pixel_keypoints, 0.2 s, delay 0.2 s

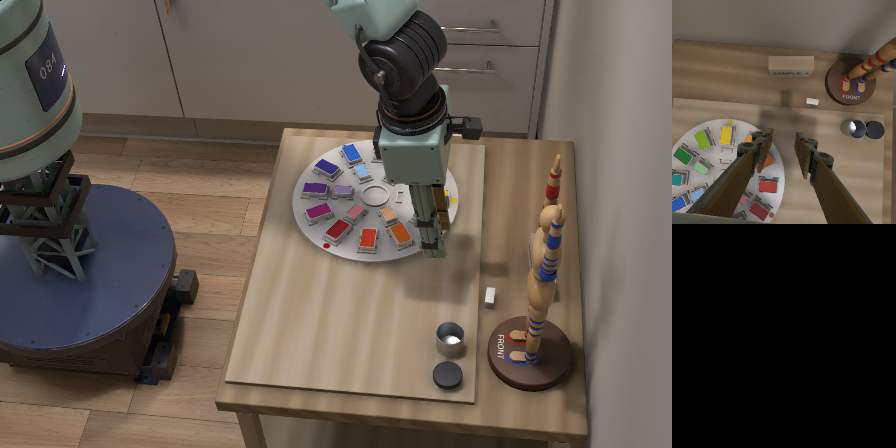R 152 11 1370, 20 66 72, -19 75 -63, 44. Camera 1129, -6 -66 -75

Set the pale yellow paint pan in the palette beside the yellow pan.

R628482476646540474641591474
